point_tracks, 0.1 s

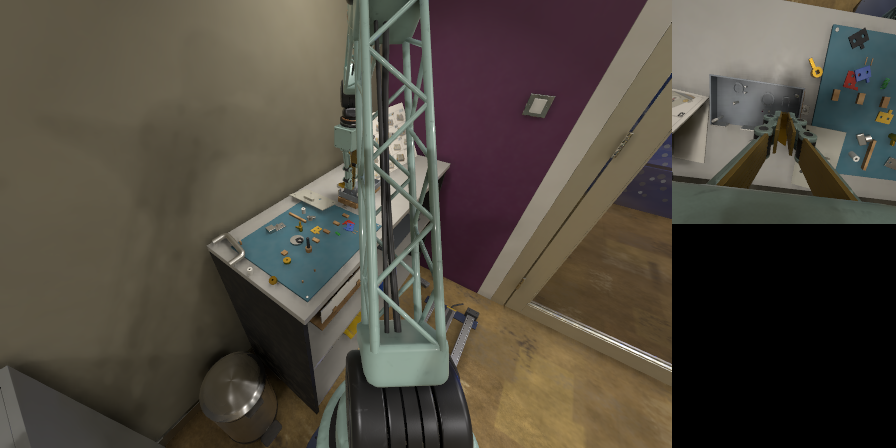R 60 -172 1061, 0 78 63, -60 50 -62, 11. Head -53 39. Camera 618, 0 -77 -63
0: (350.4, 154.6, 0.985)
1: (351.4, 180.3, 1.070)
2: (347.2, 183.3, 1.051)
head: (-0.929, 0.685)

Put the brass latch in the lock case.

0: (350.2, 155.0, 0.987)
1: (351.1, 181.0, 1.070)
2: (347.5, 183.5, 1.054)
head: (-0.928, 0.683)
